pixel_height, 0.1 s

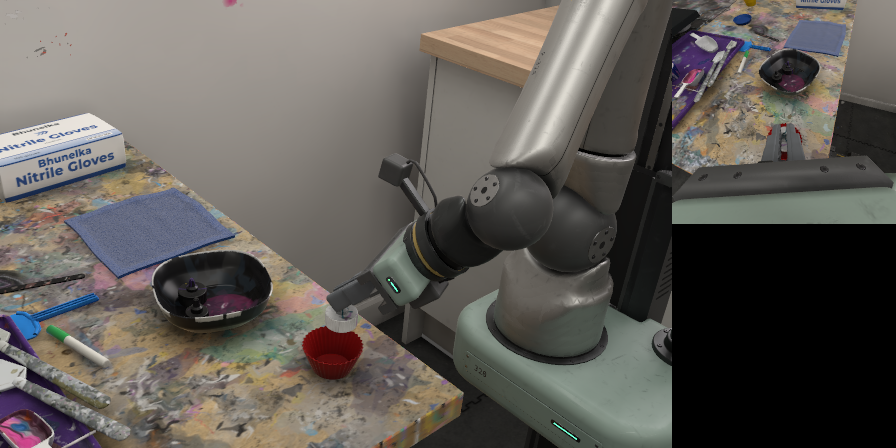R 26 476 673, -65 69 32, 45 1 89, 7. Camera 577, 2 50 87, 100 -4 0

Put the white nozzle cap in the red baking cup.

R337306087500500500498
